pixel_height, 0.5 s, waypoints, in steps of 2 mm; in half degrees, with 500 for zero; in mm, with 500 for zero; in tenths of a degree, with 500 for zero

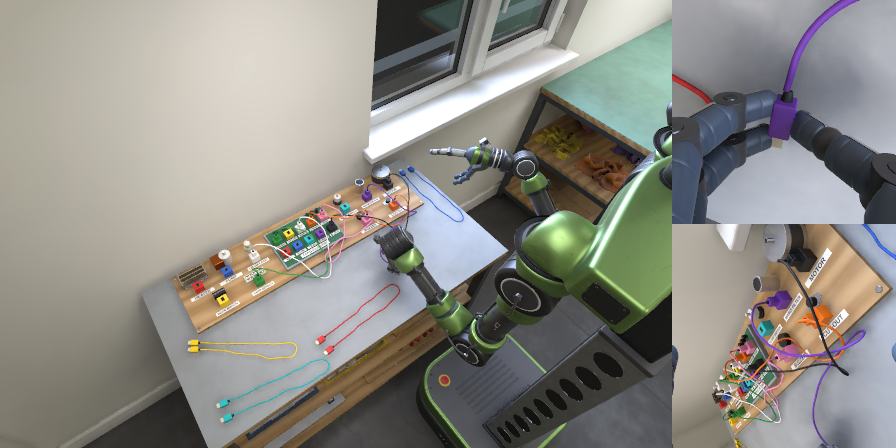R 345 969 974, -69 63 35, 64 76 -10, 126, tips 0 -75 146, 12 74 146, -12 74 146. L 180 1158 713, 1 100 0, 42 -1 91, 5, tips 0 10 143, 12 -12 146, -12 -11 146. Base. Camera 1995, -1 79 61, 100 2 0

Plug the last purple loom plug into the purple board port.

R446165513t500500500i500500500m500500500 L367269413499512500495t500468479i500531482m500529483 B500500500
